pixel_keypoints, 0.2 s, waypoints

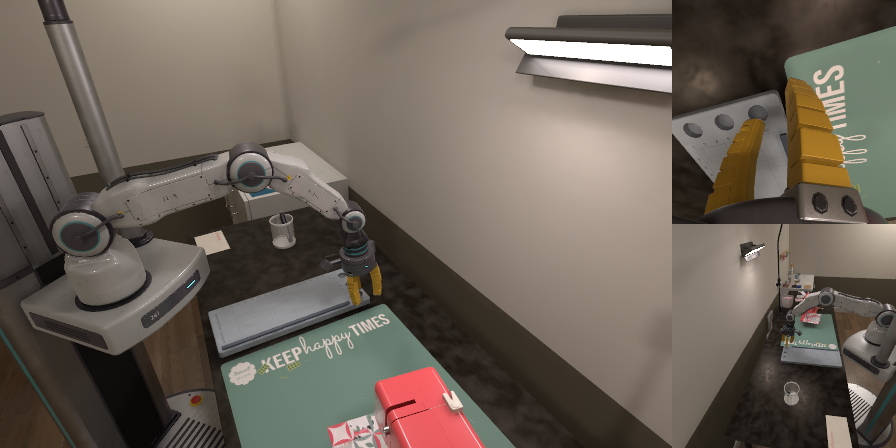R 76 190 1049, 17 85 50, 43 40 -81, 49. Camera 726, -5 -87 -48

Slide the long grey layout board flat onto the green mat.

R520552504522595500532614506
